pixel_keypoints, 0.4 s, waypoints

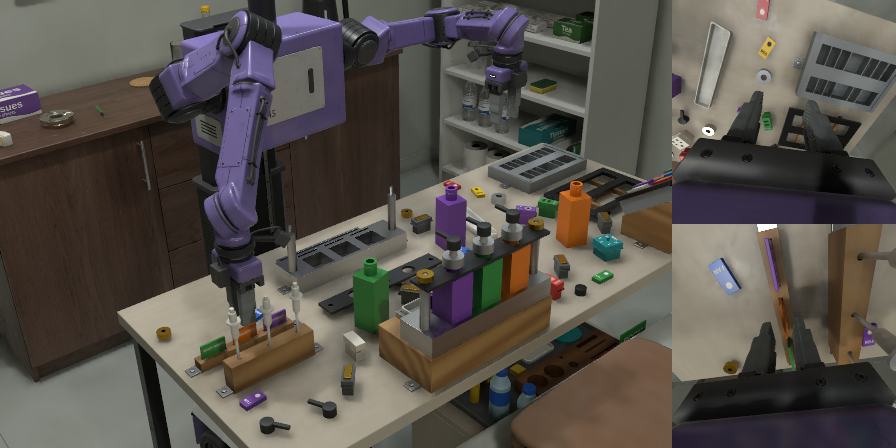R -168 161 1514, 4 88 48, 60 36 -71, 24. L 396 -256 1973, 5 88 47, 76 -34 56, 50. Base. Camera 926, -5 -88 -47

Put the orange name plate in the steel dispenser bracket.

R402570511 L669263500675331501656343501 B500500500
